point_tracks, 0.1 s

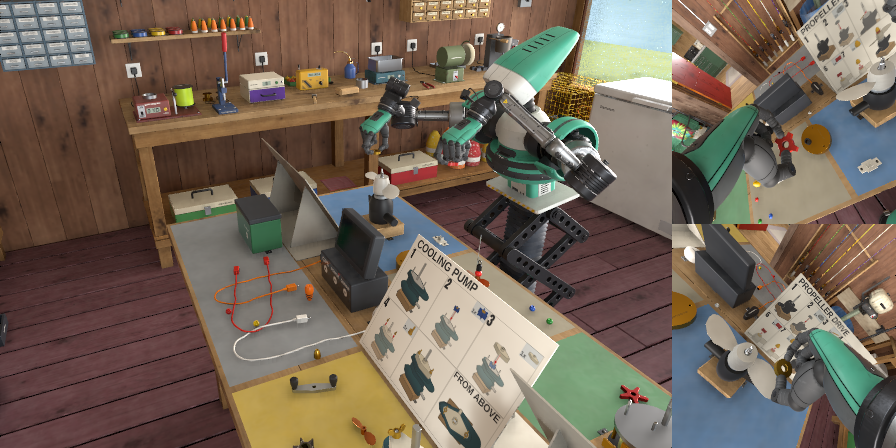R 129 -230 1695, 2 88 47, -79 30 -53, 14, tips 17 26 107, 18 66 108, 6 44 63, -10 43 56, -22 41 51. L 322 -165 1452, 2 88 47, 92 -19 33, 11, tips 16 -28 107, 18 -64 108, 6 -45 63, -10 -43 56, -22 -42 51. Base. Camera 1657, -1 -89 -46
0: (374.9, 116.7, 1.639)
1: (378.3, 151.5, 1.704)
2: (370.5, 153.8, 1.686)
3: (0.017, 0.026, 0.107)
4: (0.018, 0.066, 0.108)
5: (0.006, 0.044, 0.063)
6: (-0.010, 0.043, 0.056)
7: (-0.022, 0.041, 0.051)
10: (454.0, 122.3, 1.396)
11: (454.9, 163.3, 1.457)
12: (445.4, 165.0, 1.447)
13: (0.016, -0.028, 0.107)
14: (0.018, -0.064, 0.108)
15: (0.006, -0.045, 0.063)
16: (-0.010, -0.043, 0.056)
17: (-0.022, -0.042, 0.051)
base: (0.000, 0.000, 0.000)

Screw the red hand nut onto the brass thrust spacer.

0: (374.0, 122.2, 1.622)
1: (375.4, 157.8, 1.683)
2: (370.9, 159.2, 1.671)
3: (0.017, 0.033, 0.104)
4: (0.018, 0.057, 0.104)
6: (-0.010, 0.042, 0.056)
7: (-0.021, 0.041, 0.051)
10: (454.1, 122.3, 1.396)
11: (453.3, 163.6, 1.455)
12: (447.2, 164.7, 1.449)
13: (0.016, -0.033, 0.104)
14: (0.019, -0.056, 0.104)
16: (-0.010, -0.043, 0.055)
17: (-0.021, -0.041, 0.051)
